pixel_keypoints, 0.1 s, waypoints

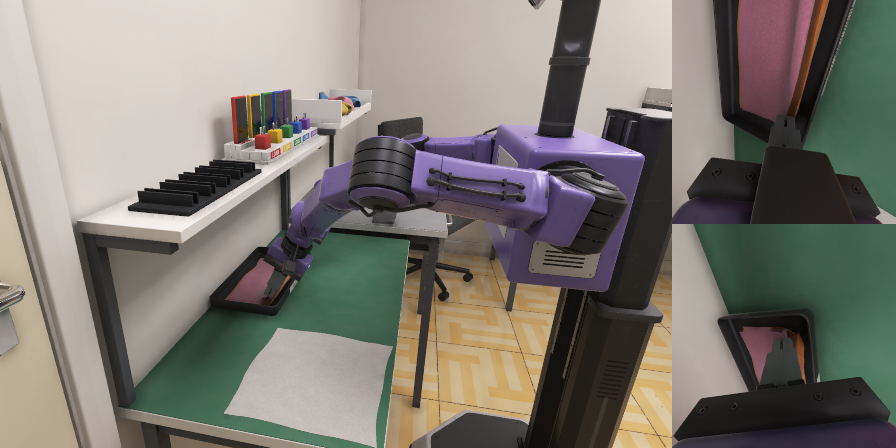R -113 84 1173, -47 79 40, 86 51 -1, 2. L -153 156 978, -46 79 40, 86 51 -1, 2. Base. Camera 1254, 2 -94 -35

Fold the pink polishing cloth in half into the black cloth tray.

R479489497461540498465543498 L455535498440598498434594498 B500500501
